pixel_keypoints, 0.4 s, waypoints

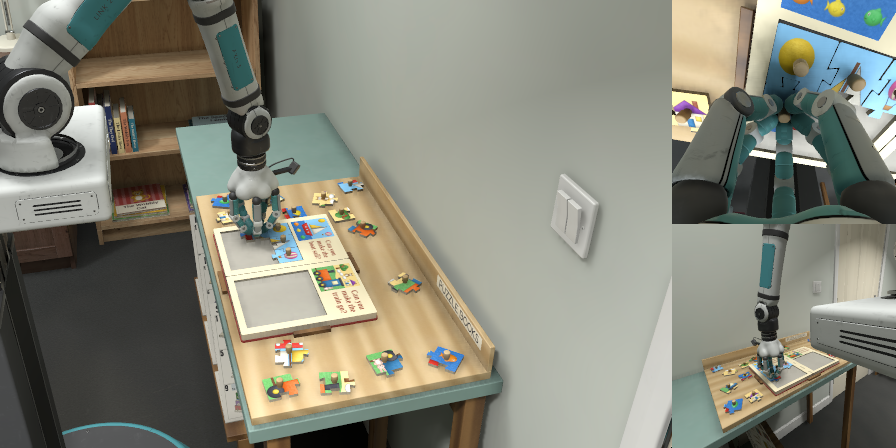R -174 6 1620, -1 85 52, -38 48 -79, 15, tips 0 -16 146, 15 -5 146, 9 13 146, -8 12 147, -14 -4 146. Base. Camera 911, 1 -85 -53

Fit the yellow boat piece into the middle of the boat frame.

R416424497423491499414504496t500497500i503499500m502503500r497503499l496499500 B500500500
